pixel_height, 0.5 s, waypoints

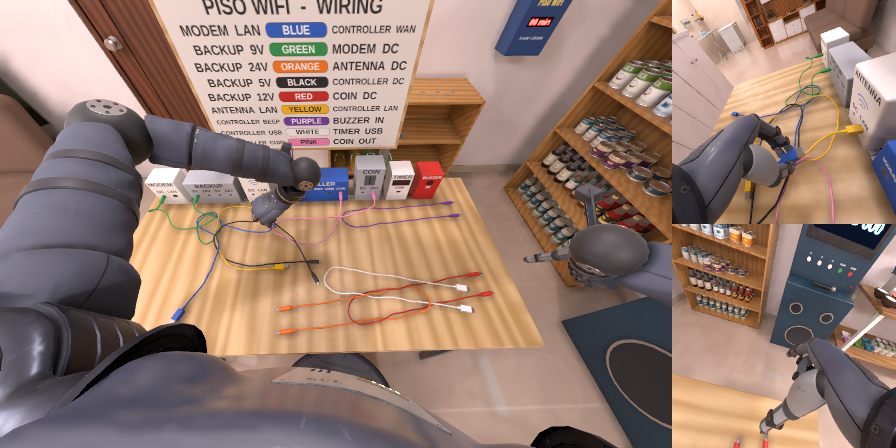R 500 460 223, 4 94 34, 99 0 -13, 72, tips 15 -12 123, 15 106 124, 6 43 74, -10 40 66, -21 39 60. L -191 522 405, -10 96 25, 94 0 35, 10, tips 15 -33 124, 23 -58 125, 6 -59 124, -10 -43 56, -22 -42 51. Base. Head 13 54. Camera 622, 0 81 58, 100 0 0

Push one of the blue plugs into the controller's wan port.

R557262162500500500499t500500500i500500500m500500500r500500500l500500500 L278212091502536500490t503472489i498514494m500512494r500500500l500500500 B500500500
